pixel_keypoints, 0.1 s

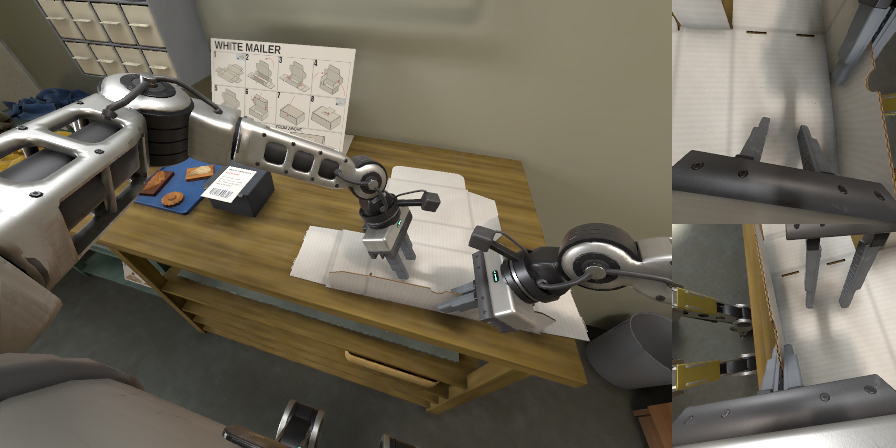R 190 135 441, -49 48 73, 24 -73 64, 3. L 140 80 517, 46 75 48, -46 66 -59, 40. Base. Head 17 48. Camera 455, 0 -67 -74

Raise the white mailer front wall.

R678584504608626504608612497 L544492488561577490568543495 B500500500
